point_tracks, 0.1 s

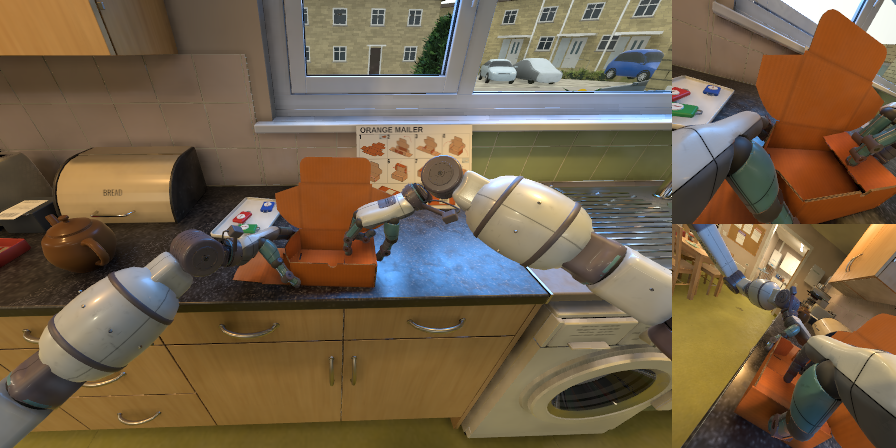R 71 70 650, -21 81 55, -98 -19 -10, 38, tips 21 17 153, 22 96 154, 9 54 93. L -94 95 689, 79 52 33, -3 56 -83, 119, tips 19 19 147, 28 -142 143, 7 -140 150. Base. Head 0 34. Camera 489, 0 -83 -56
0: (377.5, 211.3, 0.584)
1: (374.1, 252.9, 0.653)
2: (352.0, 248.9, 0.647)
3: (0.021, 0.017, 0.153)
4: (0.022, 0.096, 0.154)
5: (0.009, 0.054, 0.093)
10: (260.3, 235.9, 0.650)
11: (295.8, 278.0, 0.632)
12: (303.4, 242.4, 0.746)
13: (0.019, 0.019, 0.147)
14: (0.028, -0.142, 0.143)
15: (0.007, -0.140, 0.150)
base: (0.000, 0.000, 0.000)
head: (-0.001, 0.593)

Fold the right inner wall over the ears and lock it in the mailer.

0: (371.9, 212.2, 0.585)
1: (374.1, 253.3, 0.654)
2: (351.5, 251.1, 0.651)
4: (0.022, 0.096, 0.155)
5: (0.009, 0.055, 0.093)
10: (260.4, 235.9, 0.650)
11: (295.9, 278.0, 0.631)
12: (303.5, 242.5, 0.746)
13: (0.019, 0.017, 0.148)
14: (0.028, -0.140, 0.143)
15: (0.006, -0.138, 0.151)
head: (-0.003, 0.593)
